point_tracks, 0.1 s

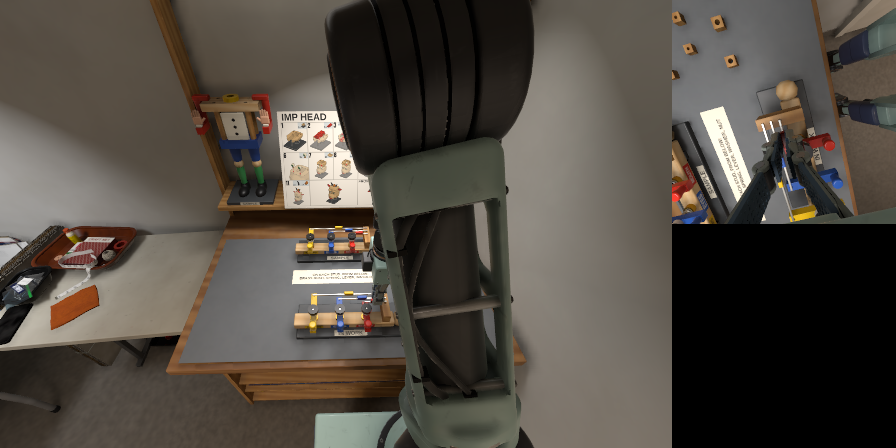R 110 192 681, -1 73 68, 2 68 -73, 7. Base. Camera 1588, 0 -73 -68
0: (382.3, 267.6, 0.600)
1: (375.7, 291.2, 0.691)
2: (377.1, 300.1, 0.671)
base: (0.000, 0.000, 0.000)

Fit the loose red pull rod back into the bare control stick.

0: (382.0, 269.1, 0.604)
1: (375.6, 293.4, 0.693)
2: (376.7, 300.2, 0.678)
